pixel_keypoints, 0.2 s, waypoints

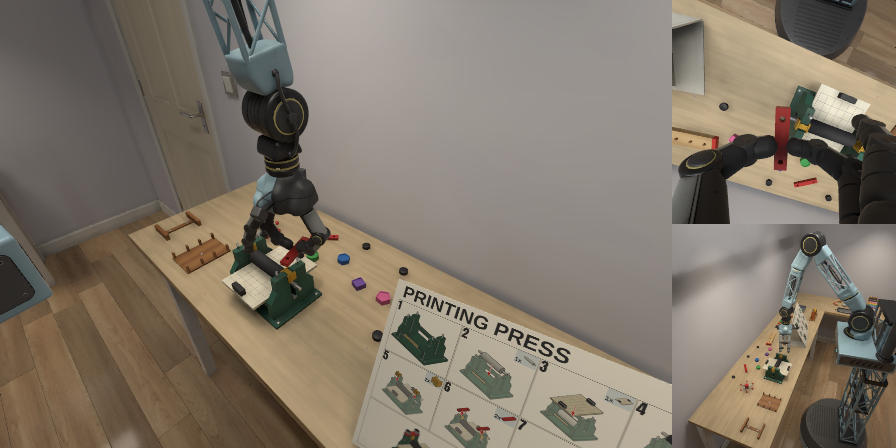R -86 50 691, 4 83 56, -90 -21 37, 10, tips 0 -20 159, 30 96 176, 0 13 160, -30 96 175. Base. Camera 640, -3 -83 -56

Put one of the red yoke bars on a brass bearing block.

R443462560453536554446531553t500506496i500498501m500490495r500500500 B500500500
